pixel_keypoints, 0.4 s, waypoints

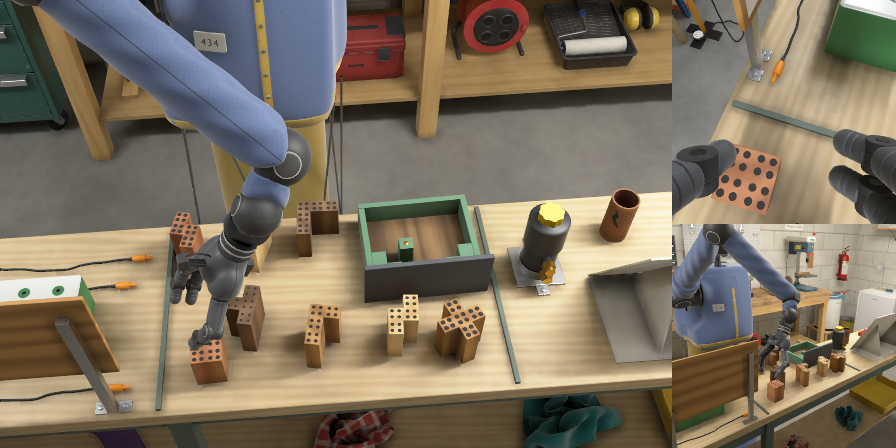R -249 159 1315, -49 67 56, -32 -73 60, 73, tips 0 -48 177, 15 47 178, -15 47 178. Base. Camera 1258, -3 -62 -78

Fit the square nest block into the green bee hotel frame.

R385589487357683494358609498t500500500i500500500m500500500 B500500500
